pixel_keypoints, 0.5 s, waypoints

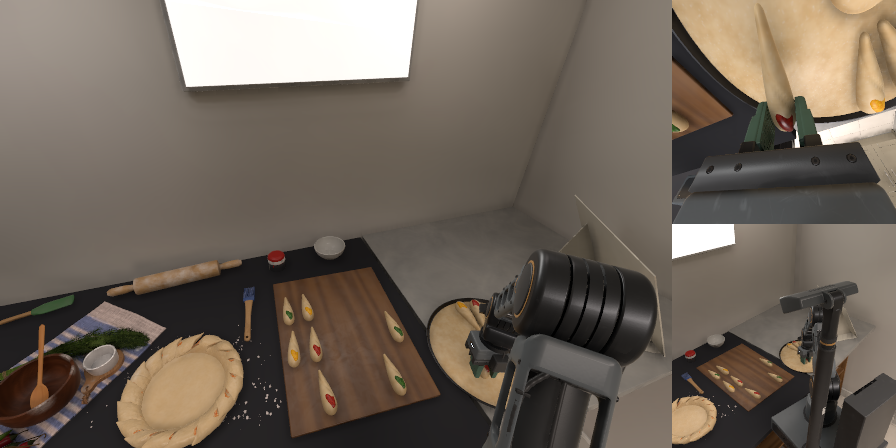R 351 343 717, -1 84 54, 100 1 0, 28. Base. Camera 739, 0 -84 -54

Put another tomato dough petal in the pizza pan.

R702688452674736457692737455
